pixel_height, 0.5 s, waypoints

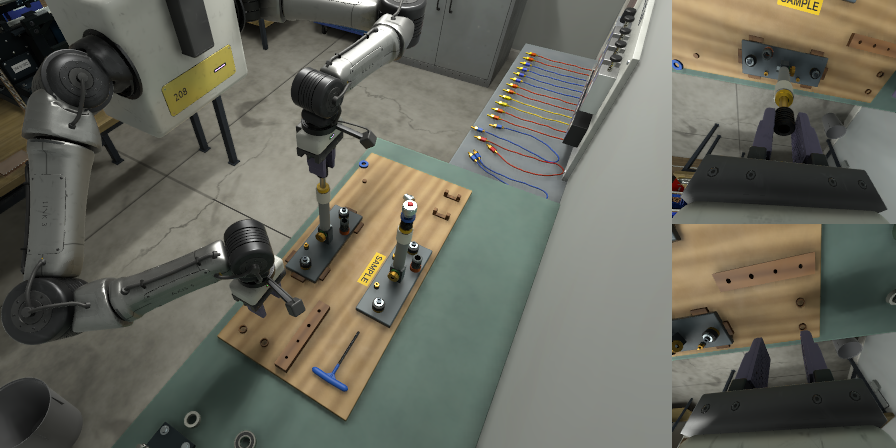R -150 705 391, 0 100 1, -52 1 -86, 40. L -37 577 641, 0 100 0, -51 0 -86, 24. Base. Camera 865, -1 77 64, 100 1 0

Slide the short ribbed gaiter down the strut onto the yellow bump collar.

R264298159500500500500 L321166282500500500489 B500500500
